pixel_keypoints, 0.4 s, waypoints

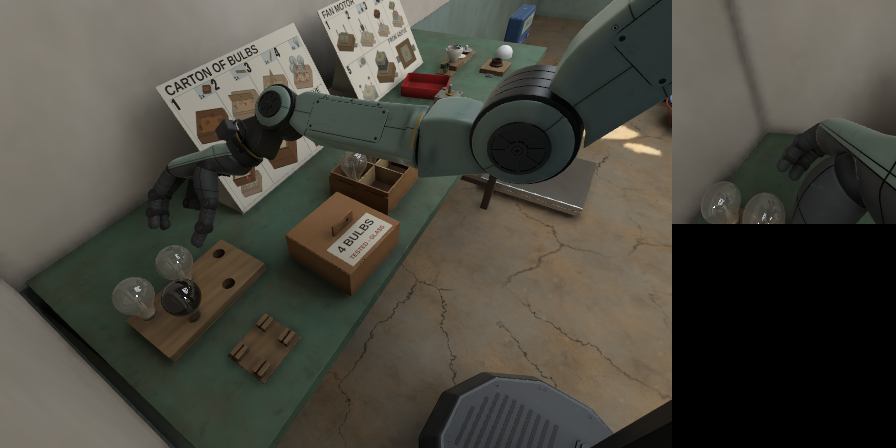R -266 6 606, -31 95 8, -87 -32 39, 70, tips 19 12 149, 31 100 150, 9 101 150, -13 48 79. Camera 546, -6 -70 -71

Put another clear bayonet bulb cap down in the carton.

R357446515357561513319533516t500500500i500499500m500500500r500500500
